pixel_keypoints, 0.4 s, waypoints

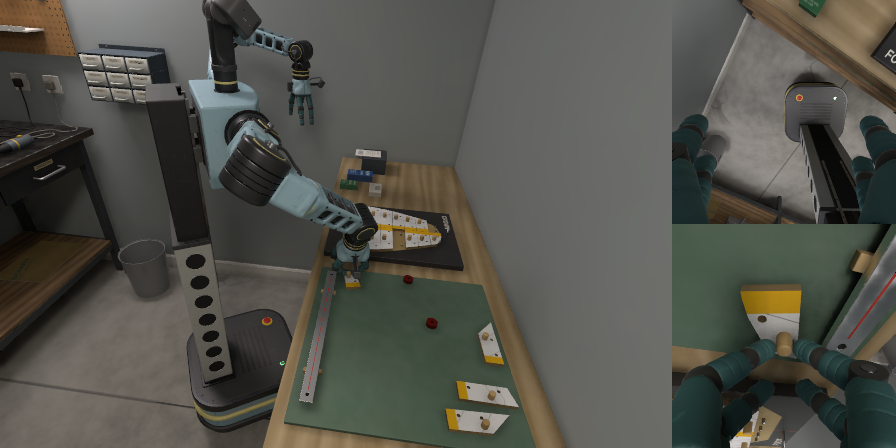R 35 118 1001, -9 55 83, -99 2 -11, 12, tips 18 -14 131, 19 14 131, -19 17 131, -19 -16 131. L -131 -402 1340, -5 84 54, 40 51 -76, 112, tips 19 66 131, 19 -66 131, -19 -66 131, -19 66 131. Base. Camera 678, 5 -84 -54

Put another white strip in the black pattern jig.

R517530501515562500507563501t500502499i500498499m500494500r500508500 L464288500470346500459331500 B500500500
